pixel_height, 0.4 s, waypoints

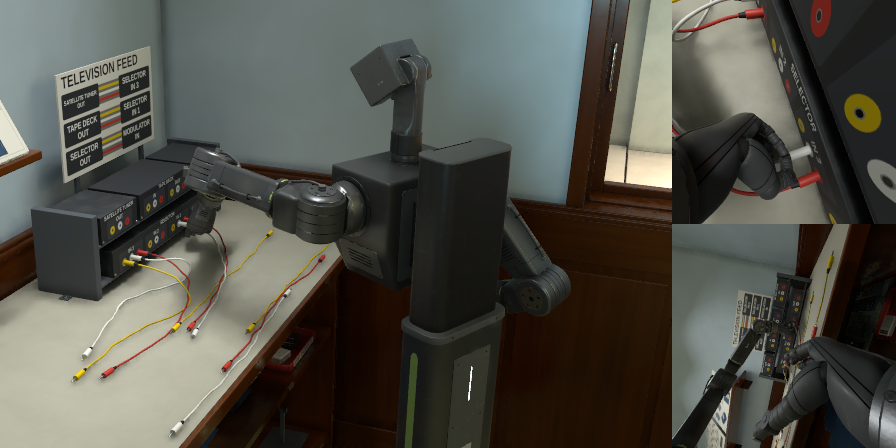R 115 829 1966, -66 -50 -56, -71 18 68, 81, tips 13 -11 103, 18 89 104, 4 90 105, -10 90 102, -23 87 86. L -353 846 2160, -33 59 74, 21 -72 66, 0, tips 14 -31 91, 16 -45 92, 6 -37 55, -8 -35 49, -18 -34 44. Base. Camera 892, 1 36 93, 100 -3 0

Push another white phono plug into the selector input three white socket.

R373254063500500500500t500500500i500500500m499500500r500500500l499502499 L188226046500500500513t500510500i498488500m499501508r500501504l501502505 B500500500
